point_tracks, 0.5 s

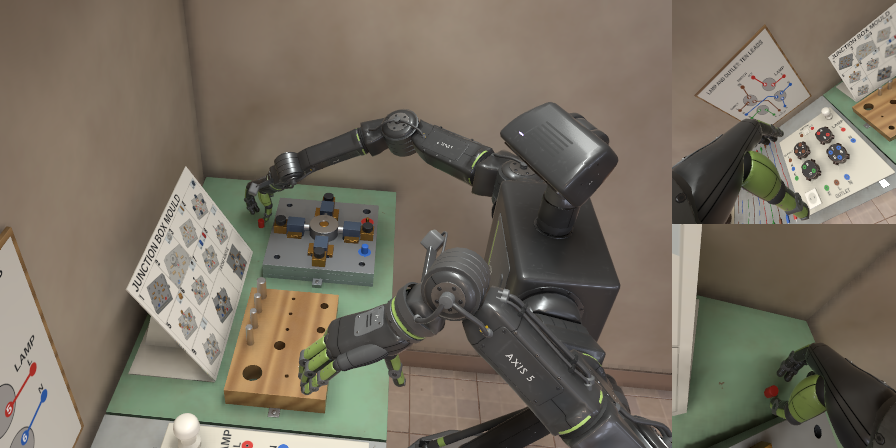R -207 -30 1803, -3 77 63, -72 -46 53, 31, tips 15 24 124, 24 70 125, 7 70 125, -10 40 66, -21 39 60. L 24 199 867, -3 77 63, 100 8 -5, 96, tips 15 12 123, 21 -106 124, 4 -106 125, -13 -107 122, -28 -104 102. Base. Camera 1173, 3 -77 -63
0: (257.4, 176.0, 1.727)
1: (265.5, 216.2, 1.790)
2: (253.3, 207.7, 1.817)
3: (0.015, 0.024, 0.124)
4: (0.024, 0.070, 0.125)
5: (0.007, 0.070, 0.125)
6: (-0.010, 0.040, 0.066)
7: (-0.021, 0.039, 0.060)
10: (358.1, 311.2, 0.791)
11: (397.6, 377.8, 0.864)
12: (309.7, 369.9, 0.870)
13: (0.015, 0.012, 0.123)
14: (0.021, -0.106, 0.124)
15: (0.004, -0.106, 0.125)
16: (-0.013, -0.107, 0.122)
17: (-0.028, -0.104, 0.102)
base: (0.000, 0.000, 0.000)

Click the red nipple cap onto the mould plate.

0: (258.1, 180.3, 1.734)
1: (266.1, 219.9, 1.798)
2: (253.9, 211.3, 1.824)
3: (0.015, 0.023, 0.124)
4: (0.023, 0.070, 0.125)
6: (-0.010, 0.040, 0.065)
10: (358.0, 311.3, 0.791)
11: (397.4, 377.9, 0.864)
12: (309.6, 370.0, 0.870)
